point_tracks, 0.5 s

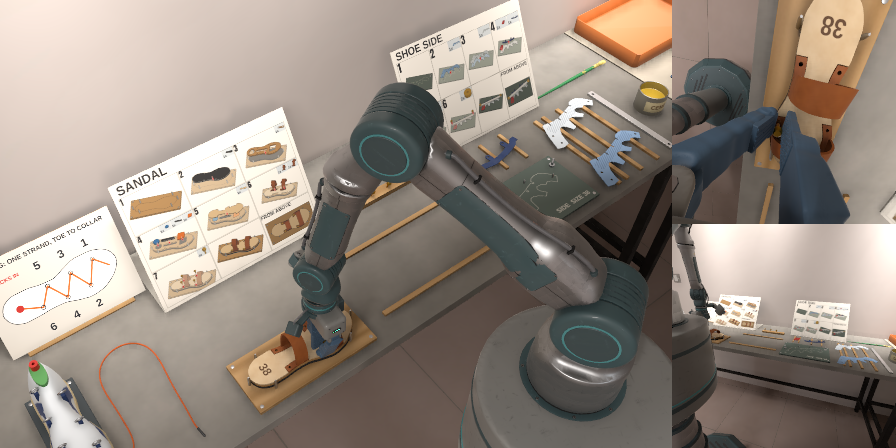R -31 240 1522, -1 67 75, -53 -64 56, 10. Base. Camera 1354, 0 -66 -75
0: (319.0, 308.1, 1.432)
1: (323.2, 348.5, 1.513)
2: (315.5, 337.5, 1.530)
base: (0.000, 0.000, 0.000)

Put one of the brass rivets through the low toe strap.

0: (320.2, 310.9, 1.441)
1: (323.3, 350.4, 1.523)
2: (316.4, 340.6, 1.538)
